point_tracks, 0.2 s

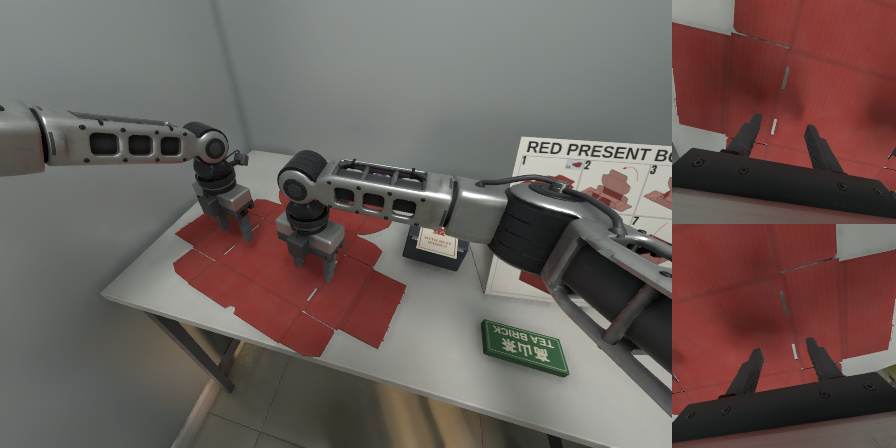R -44 85 516, 0 73 68, 86 34 -37, 60. L -226 13 591, 0 73 69, 87 34 -36, 60. Base. Head 3 43. Camera 466, 0 -73 -69
0: (308.2, 221.7, 0.434)
1: (296.1, 258.3, 0.530)
2: (329.9, 274.7, 0.501)
10: (219.0, 185.0, 0.509)
11: (248.5, 235.1, 0.577)
12: (222.7, 222.8, 0.606)
base: (0.000, 0.000, 0.000)
head: (0.049, 0.758)

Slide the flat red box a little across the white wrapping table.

0: (307.7, 238.5, 0.447)
1: (295.9, 271.4, 0.543)
2: (329.2, 287.7, 0.515)
10: (219.5, 201.2, 0.520)
11: (248.5, 248.4, 0.588)
12: (222.9, 235.9, 0.617)
